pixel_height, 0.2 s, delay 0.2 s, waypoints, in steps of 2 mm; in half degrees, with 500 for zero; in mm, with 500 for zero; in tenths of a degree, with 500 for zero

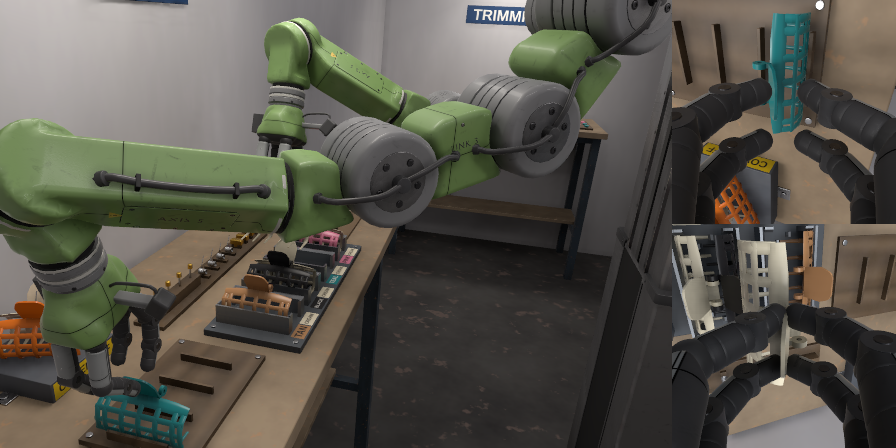R -89 280 866, -8 94 -33, -24 -34 -91, 0, tips 18 -5 146, 18 8 146, -18 7 146, -18 -6 146. L -213 363 496, 9 94 33, -24 34 -91, 15, tips 19 15 147, 18 -16 147, -18 -15 147, -18 15 147. Base. Camera 1333, 2 35 94, 100 -4 0

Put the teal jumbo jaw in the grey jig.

R266211520500500501500t500517491i500476487m500478488r500522488 L123369485500500500501t500499500i500500500m500500500r500499500 B500500500
